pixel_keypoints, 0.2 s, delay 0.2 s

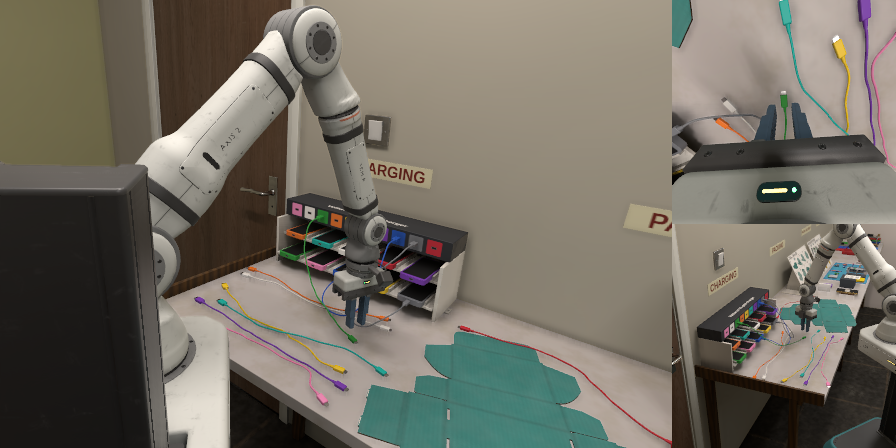R 44 217 891, -8 95 31, -84 11 -54, 21. Base. Camera 537, 7 -95 -31

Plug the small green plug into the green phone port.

R523575503526644502511650502 B500500500
